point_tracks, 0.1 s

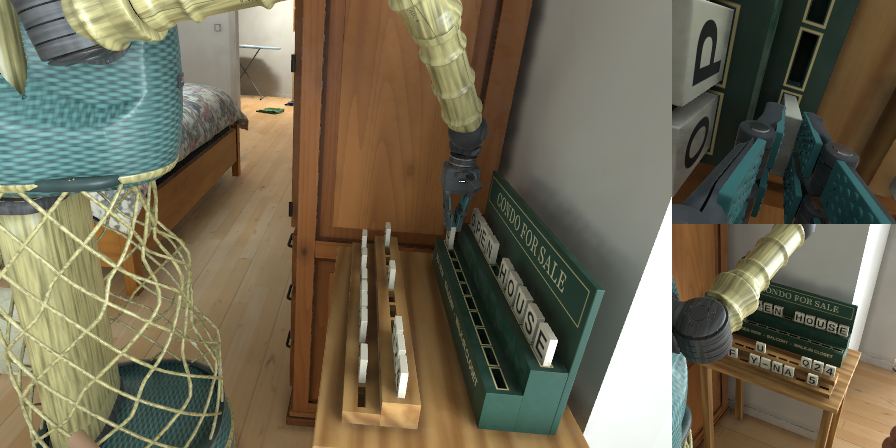R 291 -9 1147, -2 88 48, -100 -5 5, 12. Base. Camera 581, 6 -91 -40
0: (459.2, 174.8, 1.090)
1: (458.2, 219.8, 1.147)
2: (445.5, 219.2, 1.148)
base: (0.000, 0.000, 0.000)

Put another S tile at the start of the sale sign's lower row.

0: (458.6, 175.9, 1.093)
1: (457.2, 221.2, 1.148)
2: (445.9, 220.6, 1.149)
